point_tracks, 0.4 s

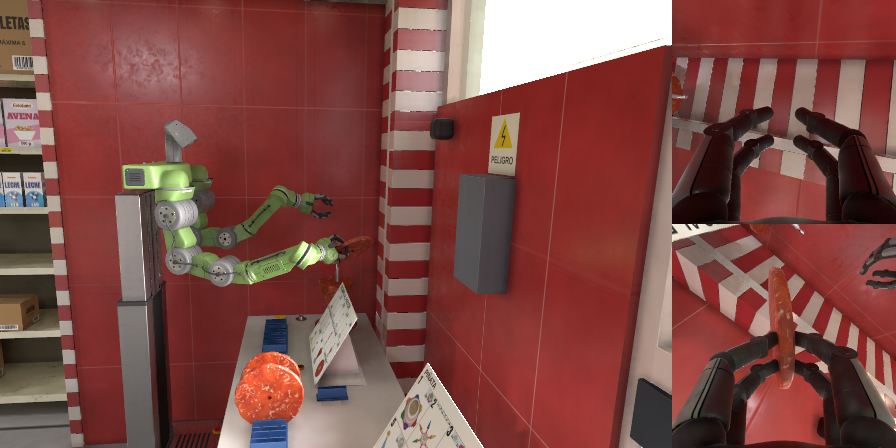R 21 94 1669, 53 -4 85, -48 -84 26, 8, tips 19 -11 145, 18 13 145, -18 13 145, -18 -12 145. L -41 -74 2005, 81 18 56, 23 -97 -3, 23, tips 19 19 146, 18 -20 147, -18 -20 147, -18 20 147. Base. Camera 864, 1 -98 -17
0: (323.3, 250.3, 1.567)
1: (342.2, 250.4, 1.665)
2: (338.7, 244.2, 1.673)
3: (0.019, -0.011, 0.145)
4: (0.018, 0.013, 0.145)
5: (-0.018, 0.013, 0.145)
6: (-0.018, -0.012, 0.145)
10: (304.2, 201.8, 1.938)
11: (327.3, 202.6, 2.005)
12: (325.2, 211.6, 2.006)
13: (0.019, 0.019, 0.146)
14: (0.018, -0.020, 0.147)
15: (-0.018, -0.020, 0.147)
16: (-0.018, 0.020, 0.147)
base: (0.000, 0.000, 0.000)

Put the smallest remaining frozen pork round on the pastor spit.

0: (325.1, 249.8, 1.670)
1: (340.6, 244.5, 1.772)
2: (338.5, 240.1, 1.773)
3: (0.018, 0.018, 0.127)
4: (0.018, -0.030, 0.114)
5: (-0.018, -0.030, 0.115)
6: (-0.018, 0.029, 0.117)
10: (304.1, 201.8, 1.938)
11: (327.2, 202.6, 2.005)
12: (325.1, 211.6, 2.006)
13: (0.019, 0.020, 0.147)
14: (0.018, -0.020, 0.146)
16: (-0.018, 0.020, 0.146)
